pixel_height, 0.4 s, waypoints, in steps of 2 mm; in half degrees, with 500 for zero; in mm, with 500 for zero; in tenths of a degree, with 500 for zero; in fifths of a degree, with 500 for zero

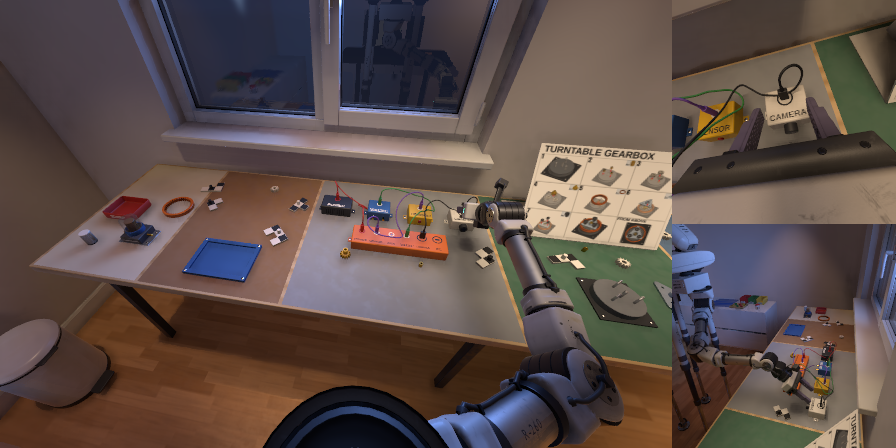R 437 554 634, 14 61 78, 98 0 -18, 60. Base. Head 10 44. Camera 1409, 0 69 72, 100 0 0

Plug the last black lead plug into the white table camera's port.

R482200465500500500500 B500500500 E501500
